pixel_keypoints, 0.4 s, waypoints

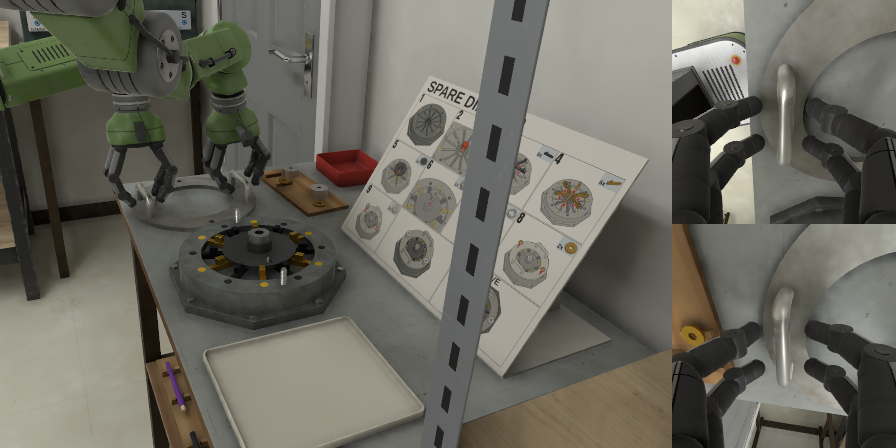R -186 -87 1127, 1 80 60, -87 30 -39, 34, tips 18 -25 146, 18 25 147, -18 26 147, -18 -25 146. L -341 -53 1044, 1 94 35, 87 -18 46, 34, tips 18 25 146, 18 -25 147, -18 -25 147, -18 25 147. Base. Camera 472, 6 -89 -44

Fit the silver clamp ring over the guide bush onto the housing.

R396346500412427497394435503t500508500i500492500m500492499r500506500 L299354499318452496297457504t500491501i500509500m500510500r500492500 B500500500
